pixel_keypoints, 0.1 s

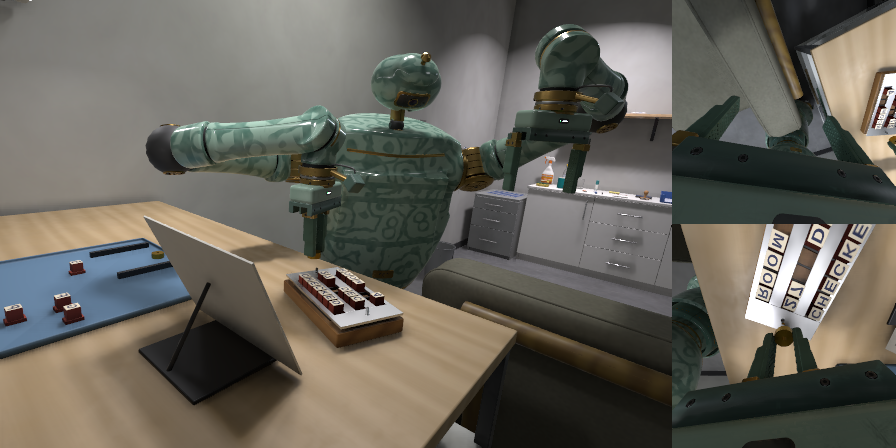R -40 44 702, -6 97 25, -46 19 -87, 23. L 353 -68 648, -6 97 24, -98 -1 -20, 110. Base. Camera 301, 6 -97 -24

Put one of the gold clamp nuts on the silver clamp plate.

R484450502485541495476548506 L716333500 B500500500
